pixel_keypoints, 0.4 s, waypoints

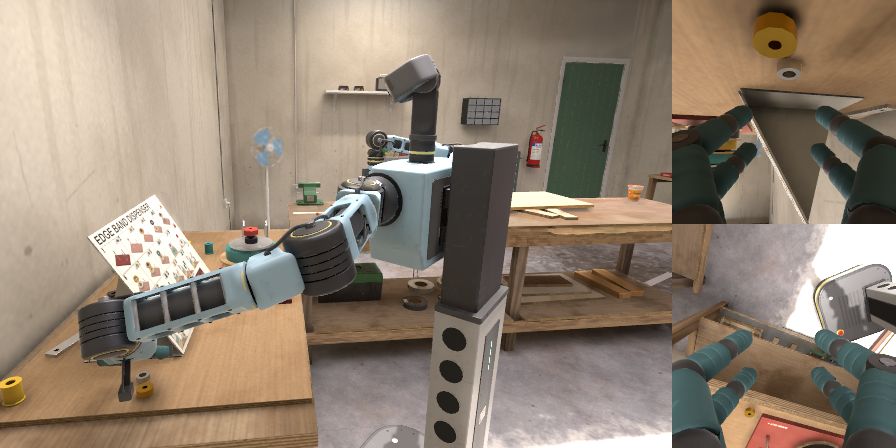R 138 -80 1458, -1 97 26, 51 23 -83, 50, tips 19 -33 131, 19 33 131, -19 32 131, -19 -33 131. L -360 228 743, -23 39 89, -96 7 -27, 51, tips 19 33 131, 19 -34 131, -19 -33 131, -19 33 131. Base. Camera 1322, 2 -97 -26

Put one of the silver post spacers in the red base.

R538416500532463497542468503t500500500i500500500m500500500r500500500 L293698538289711533325703530t500500500i500500500m500500500r500500500 B500500500
